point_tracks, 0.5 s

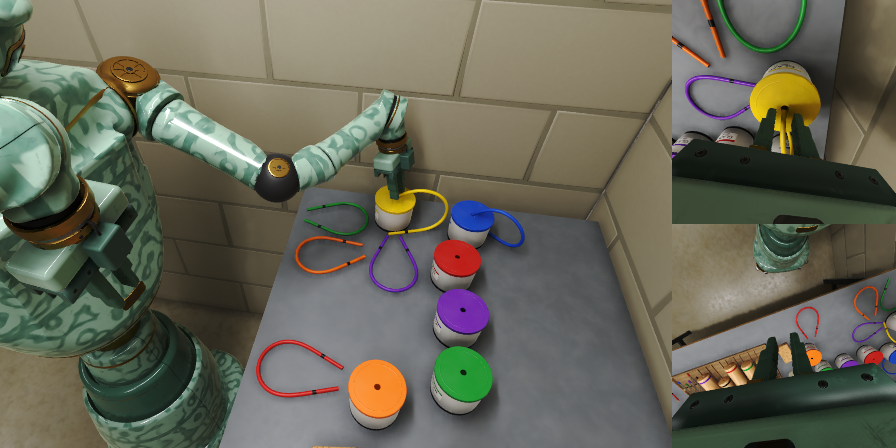R -247 73 490, 3 62 78, 27 -76 59, 18. L 149 -81 1042, 18 75 63, 52 -62 59, 23. Camera 805, 0 -69 -73
0: (63.9, 221.9, 0.396)
1: (109.1, 301.7, 0.479)
2: (128.1, 273.3, 0.501)
10: (391.5, 146.7, 0.966)
11: (400.0, 184.5, 1.054)
12: (392.4, 194.7, 1.029)

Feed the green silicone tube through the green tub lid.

0: (63.9, 222.0, 0.396)
1: (109.1, 301.7, 0.479)
2: (128.1, 273.4, 0.501)
10: (383.7, 130.0, 0.938)
11: (390.1, 170.9, 1.028)
12: (383.2, 180.7, 1.000)
